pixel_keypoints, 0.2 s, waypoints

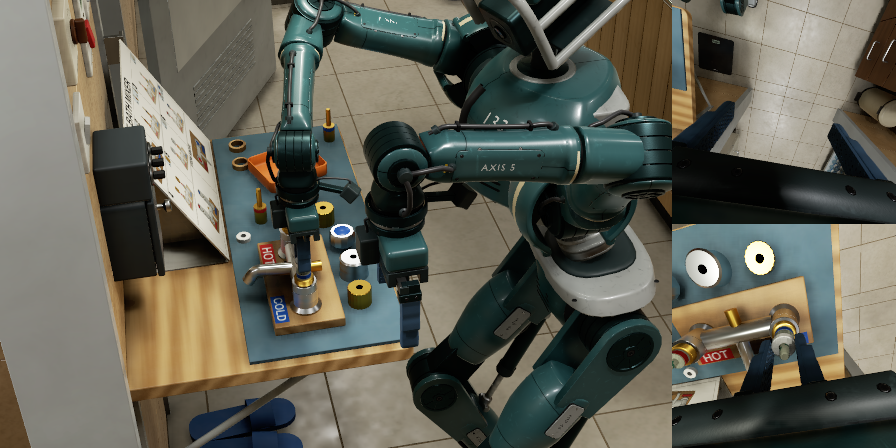R -55 56 1840, 3 81 59, 18 58 -80, 26. L 73 95 1331, 4 80 59, 19 58 -80, 110. Base. Camera 1263, -4 -80 -59

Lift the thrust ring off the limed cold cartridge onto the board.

R462439491465525486466536497 L559497500 B500500500
